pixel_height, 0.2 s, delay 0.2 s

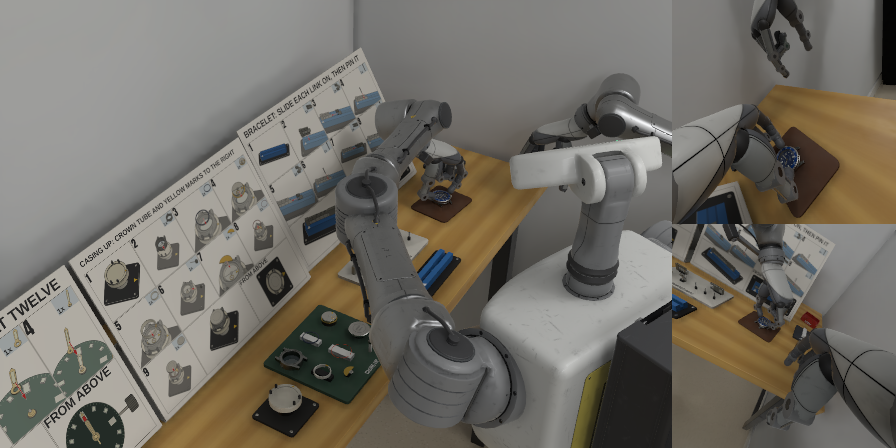R 419 1049 1597, -8 99 -11, -83 -1 56, 49, tips 11 6 134, 16 96 136, 7 47 80, -11 44 71. L 217 1099 1615, 0 100 0, -84 0 -54, 19, tips 16 -25 122, 18 -74 124, 7 -47 72, -11 -45 63. Base. Camera 1120, 0 59 81, 100 0 0

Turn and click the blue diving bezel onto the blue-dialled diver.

R541178071500500500501t500500500i500500500m500500500r500500499 L441195018500509500485t500497499i500502499m500500500r500501502 B500500500
